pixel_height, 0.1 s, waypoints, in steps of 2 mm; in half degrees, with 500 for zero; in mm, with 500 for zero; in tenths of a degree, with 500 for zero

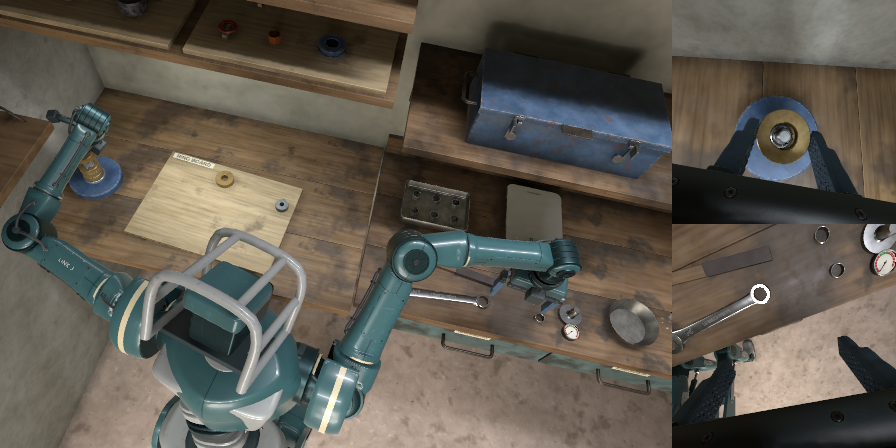R 510 1023 428, 0 100 0, 94 0 -34, 110. L -602 1084 839, -48 86 18, 38 2 92, 53. Base. Camera 2096, 7 86 51, 100 -8 0

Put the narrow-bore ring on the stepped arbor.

R518298536 L084157495500502500490 B499500500
